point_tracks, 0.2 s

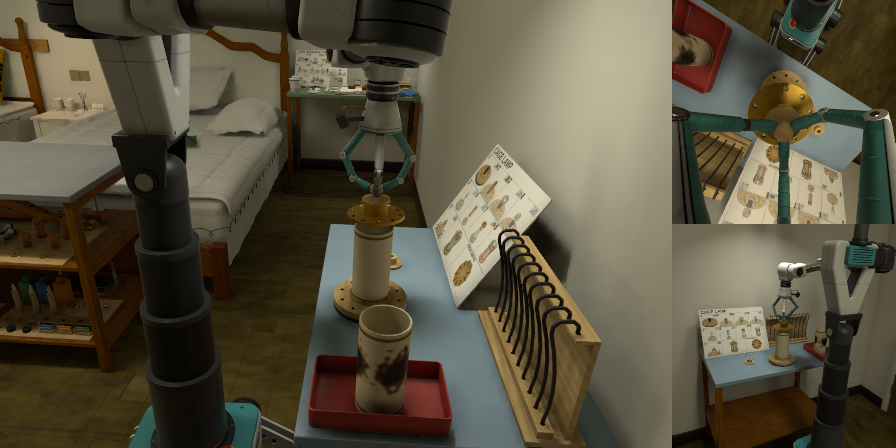R 79 -45 963, -3 91 42, 7 -42 91, 19, tips 0 -16 166, 14 8 167, -14 8 167. Base. Camera 601, 2 -91 -42
0: (378.2, 142.1, 0.913)
1: (374.3, 204.3, 0.945)
2: (374.2, 196.9, 0.981)
3: (0.000, -0.016, 0.166)
4: (0.014, 0.008, 0.167)
5: (-0.014, 0.008, 0.167)
base: (0.000, 0.000, 0.000)

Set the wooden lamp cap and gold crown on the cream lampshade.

0: (378.0, 145.1, 0.915)
1: (374.4, 205.7, 0.954)
2: (374.4, 201.1, 0.976)
3: (0.000, -0.009, 0.162)
4: (0.003, 0.002, 0.161)
5: (-0.003, 0.001, 0.160)
